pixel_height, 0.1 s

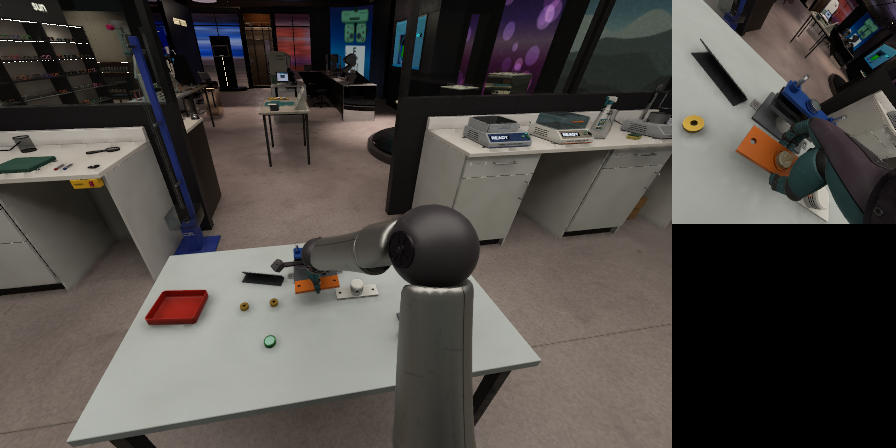R -59 607 598, 8 100 1, -16 0 99, 40, tips 15 20 124, 23 75 125, 6 75 125, -10 43 56, -22 41 51. Base. Camera 672, 0 54 84, 100 0 0

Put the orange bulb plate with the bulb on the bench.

R316290033500500500485t501530491i499485497m500485496r500499500l501499500 B500500500
